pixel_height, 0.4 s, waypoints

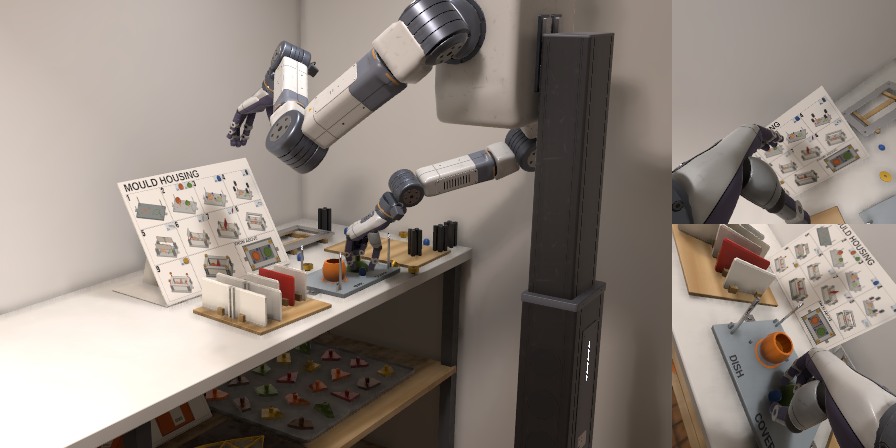R 65 628 2060, 2 99 12, -100 1 9, 16, tips 15 25 124, 15 69 125, 6 43 71, -10 41 63, -22 40 57. L -176 325 2038, 0 100 0, 82 0 -58, 96, tips 15 12 123, 21 -106 124, 4 -106 125, -13 -107 122, -28 -104 102. Base. Camera 666, 0 25 97, 100 0 0

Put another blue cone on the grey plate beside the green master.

R365230119502505499502t500498500i500501500m500500503r500499502l500500502 L260142341
